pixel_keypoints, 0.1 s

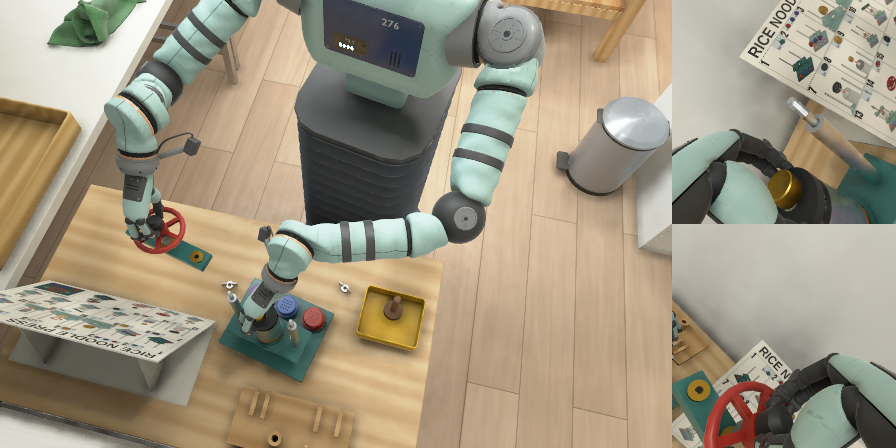R -313 2 879, -1 45 89, -25 86 -44, 20, tips 13 19 104, 21 51 105, 5 52 105. L -146 176 1001, -2 45 89, 64 -68 36, 47, tips 12 -9 105, 20 -68 105, 5 -69 105. Base. Camera 1164, 1 -45 -89

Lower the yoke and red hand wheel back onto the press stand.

R294446497321489494316508501t501521493i498489495m499489494 L418603505434619502416648507t501483498i499508499m500508498 B500500500
